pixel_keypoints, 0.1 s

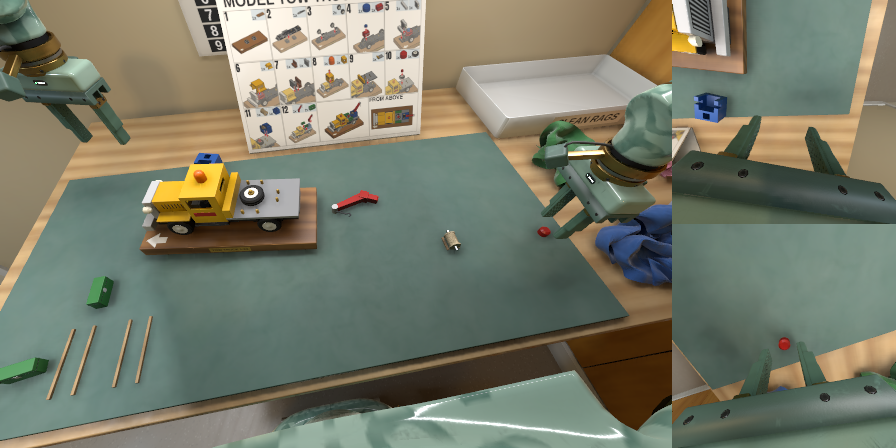R 385 -4 476, 0 57 82, -3 -82 57, 36. L -419 -160 491, 0 57 82, -100 -7 5, 62. Base. Head -10 55. Camera 435, 0 -57 -82

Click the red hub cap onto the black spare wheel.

R775421500 L209261500 B500500500
